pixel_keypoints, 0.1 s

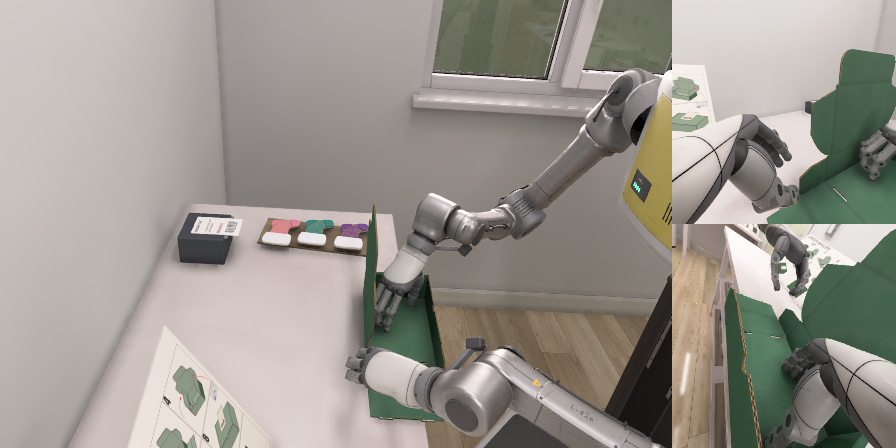R 138 196 1177, -8 85 53, -68 34 -65, 87, tips 10 -1 133, 25 103 136, 6 101 135, -11 103 131. L 73 256 942, -12 32 94, 93 37 0, 34, tips 14 -23 134, 24 -73 135, 6 -73 136, -11 -74 131. Base. Camera 1598, 6 -85 -53

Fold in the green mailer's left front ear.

R567574505577620507545656506t500503500i499499500m501507502r499500501 L565704497559725495535712494t501496500i500504500m500505500r500505500 B500500500
